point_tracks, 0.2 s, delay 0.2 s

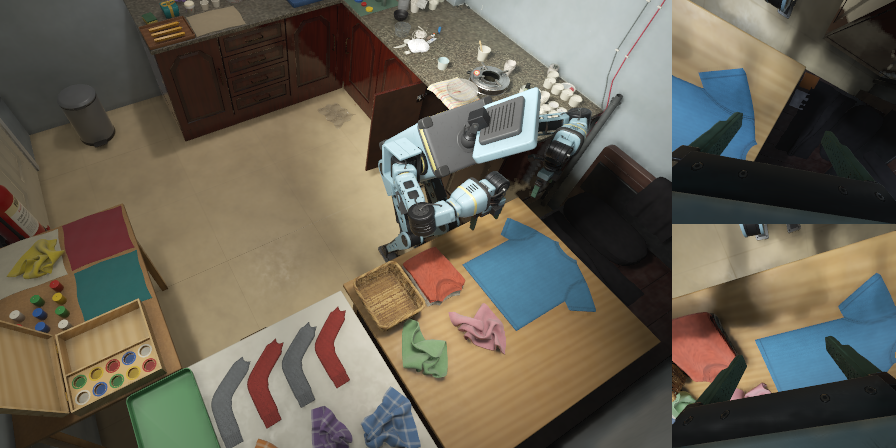R 597 -11 1741, 4 66 75, 89 -37 28, 110. L 890 -160 1869, 7 61 79, 73 -57 38, 110. Base. Camera 2361, 3 -56 -83
0: (490.1, 199.4, 1.651)
1: (470.4, 226.3, 1.723)
2: (496.0, 214.3, 1.759)
10: (550.1, 166.1, 1.774)
11: (549.2, 178.1, 1.893)
12: (532.7, 194.1, 1.844)
base: (0.000, 0.000, 0.000)

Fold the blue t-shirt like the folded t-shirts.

0: (485.3, 210.8, 1.631)
1: (467.9, 239.7, 1.695)
2: (493.6, 226.8, 1.732)
10: (533.5, 176.3, 1.761)
11: (532.9, 186.6, 1.883)
12: (521.8, 206.4, 1.823)
